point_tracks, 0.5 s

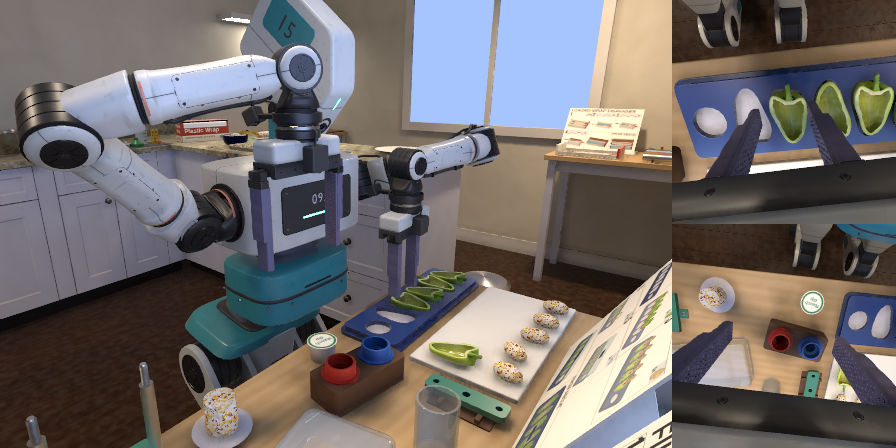R -52 37 679, 1 96 29, 67 -22 71, 128. L 142 130 952, 1 96 30, 60 -24 76, 58. Base. Camera 466, -1 -96 -29
0: (298.2, 169.1, 0.644)
1: (262.7, 261.2, 0.627)
2: (333.5, 235.5, 0.732)
10: (403.7, 230.4, 0.916)
11: (410.4, 277.8, 0.981)
12: (392.4, 290.5, 0.922)
base: (0.000, 0.000, 0.000)

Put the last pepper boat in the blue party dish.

0: (298.2, 169.3, 0.644)
1: (262.6, 261.5, 0.627)
2: (333.6, 235.7, 0.732)
10: (443.2, 241.7, 0.789)
11: (447.6, 295.2, 0.855)
12: (430.6, 311.5, 0.794)
